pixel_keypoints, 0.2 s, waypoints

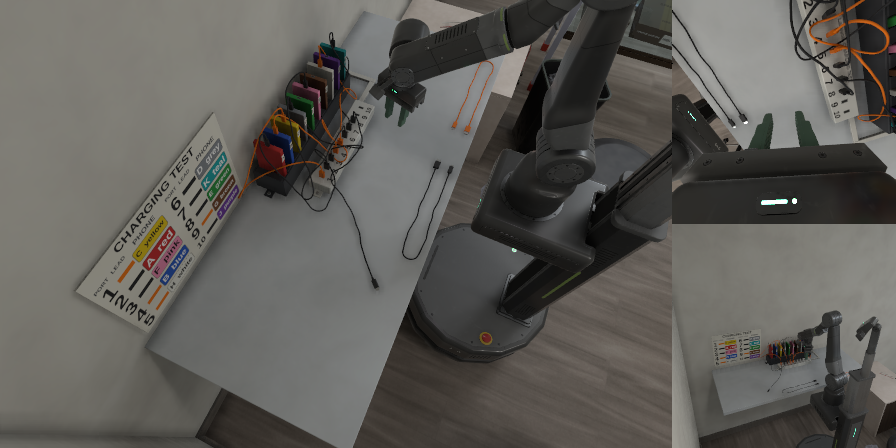R 152 -274 1072, -1 46 89, -73 -61 31, 32. Base. Camera 991, 0 -46 -89

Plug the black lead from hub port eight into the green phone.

R565287499 B499528500
